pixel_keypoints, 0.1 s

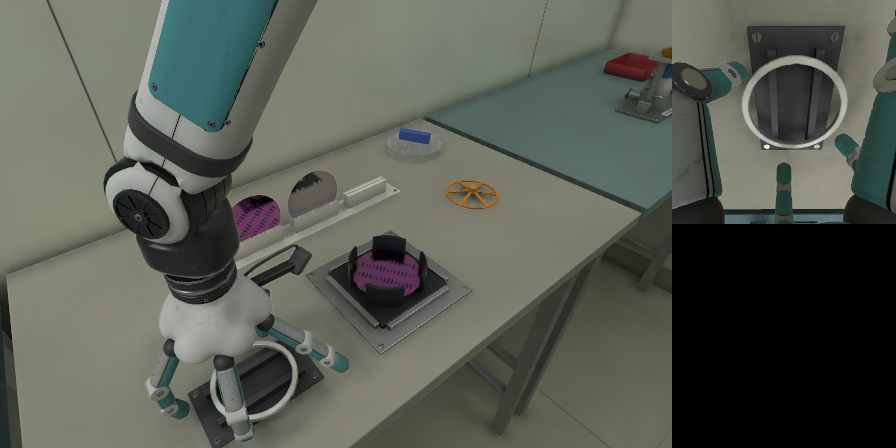R -113 169 457, 4 79 62, -31 60 -74, 113, tips 0 -64 147, 112 -36 130, 38 53 147, -38 53 147, -113 -37 129. Base. Camera 440, -4 -79 -62

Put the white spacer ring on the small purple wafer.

R379622512427660503374804518t500503500i500500500m498498500r503496500l500500500
